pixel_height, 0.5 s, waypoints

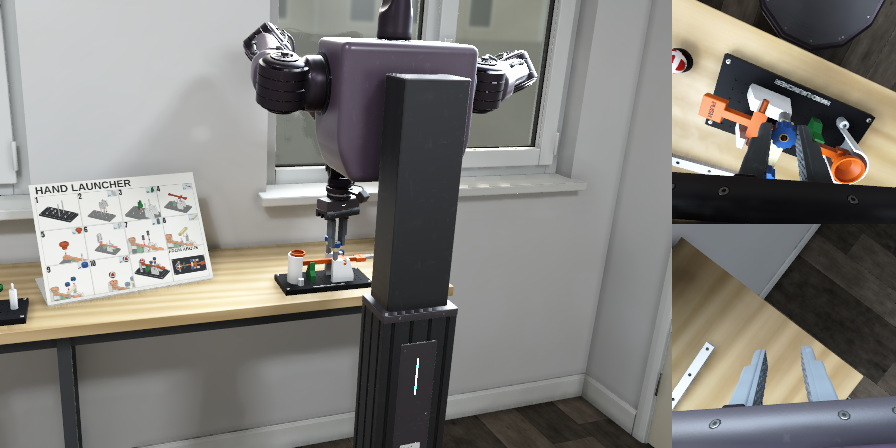R 266 536 1860, 17 93 33, 89 0 -46, 31. L 30 581 1701, 0 100 0, -79 0 -62, 23. Base. Camera 709, 1 30 95, 100 -5 0

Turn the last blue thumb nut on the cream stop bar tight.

R419212173 L335240129500476500515 B500500500
